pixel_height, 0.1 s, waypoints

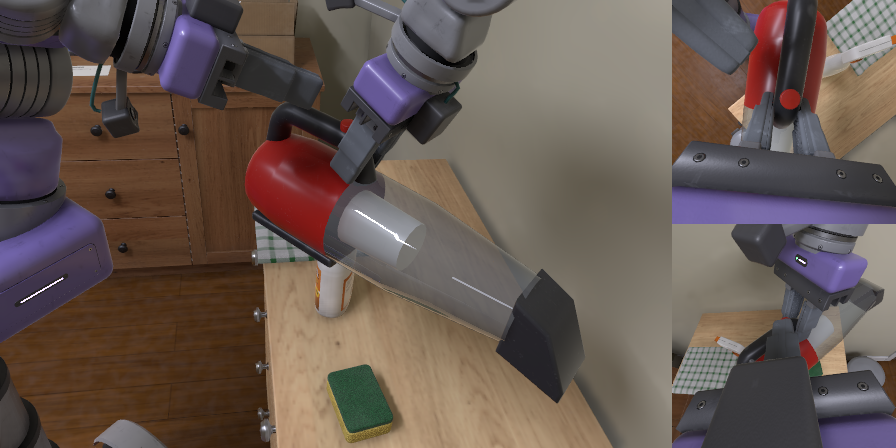R -16 208 460, 86 42 29, 31 1 -95, 0. L 39 281 467, -33 91 27, 64 0 76, 25. Camera 676, 4 61 79, 100 -6 0

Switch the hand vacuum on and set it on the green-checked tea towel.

R311087467500498497500 L357156398500501500476
